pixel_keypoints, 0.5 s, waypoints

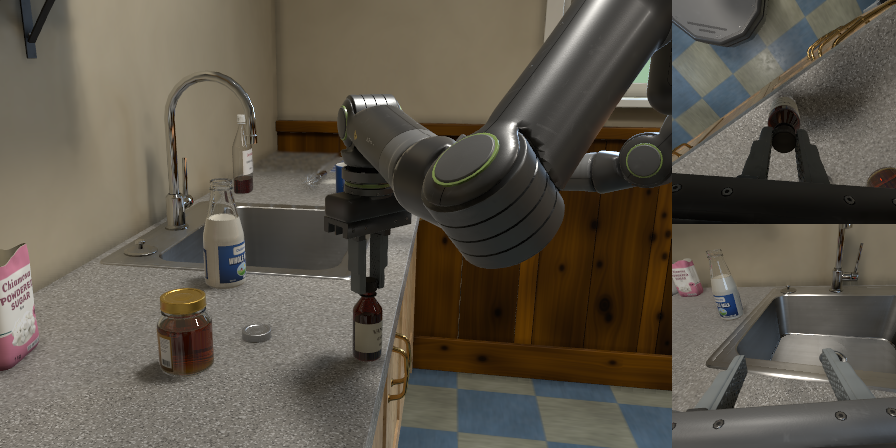R 142 -49 1292, -97 26 -2, -9 -26 96, 76. L 42 75 830, 0 96 27, -77 17 -61, 22. Camera 401, 0 -96 -26

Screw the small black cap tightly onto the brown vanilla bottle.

R623440499572471500563456500 L530458500521589520536592479
